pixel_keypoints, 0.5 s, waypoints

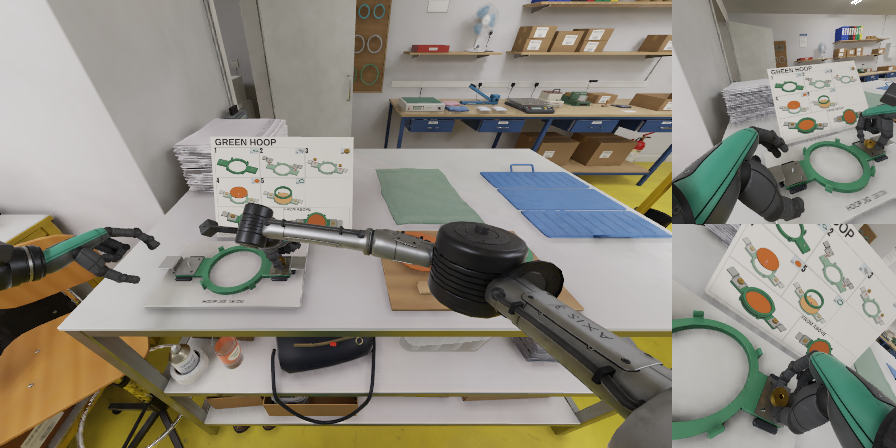R -142 93 605, 0 79 62, 9 -61 78, 10, tips 10 29 125, 23 63 125, 6 45 69, -10 41 61, -21 40 56. L -412 78 504, 57 49 66, 1 80 -60, 66, tips 15 -6 124, 24 -87 125, 6 -87 126, -10 -41 66, -21 -39 60. Base. Head 0 38. Camera 496, 0 -78 -62

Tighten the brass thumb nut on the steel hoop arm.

R436497499441561494445545504t506496499i492506500m500500499r500500500l501500499 L232514499295583495317525503t500500500i500499500m500500500r500500499l500500500 B500500500
